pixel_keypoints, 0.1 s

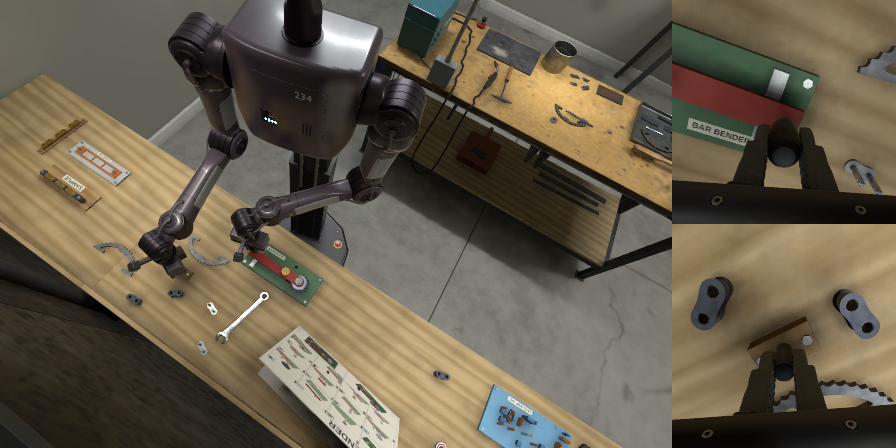R -518 145 1108, -11 42 90, -57 -77 29, 14. L -281 82 1138, -11 42 90, -95 -32 3, 23. Base. Camera 1967, 11 -42 -90

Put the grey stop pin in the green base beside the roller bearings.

R331546500345568501343560499 L413514501413532500422536501 B500500500
